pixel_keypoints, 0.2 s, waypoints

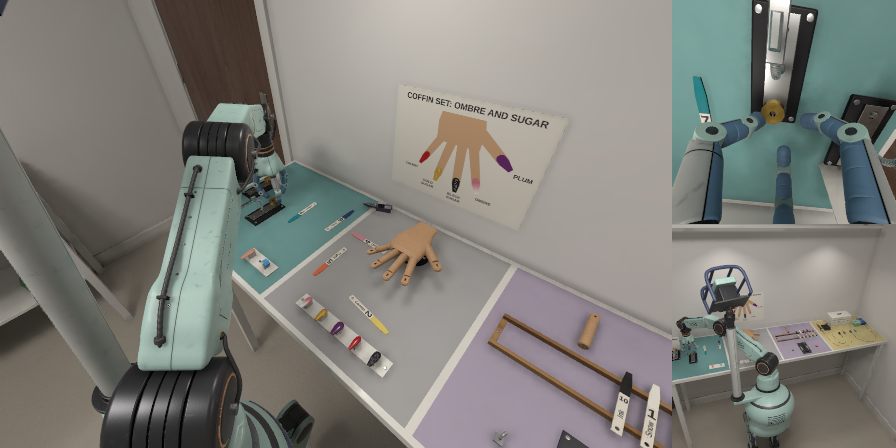R -197 -97 983, 7 75 66, -42 -57 70, 45, tips 0 -32 147, 26 15 147, -26 15 147. Base. Camera 1449, -6 -75 -66

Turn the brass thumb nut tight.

R425409491436464495431451489t500502500i500500500m501500500
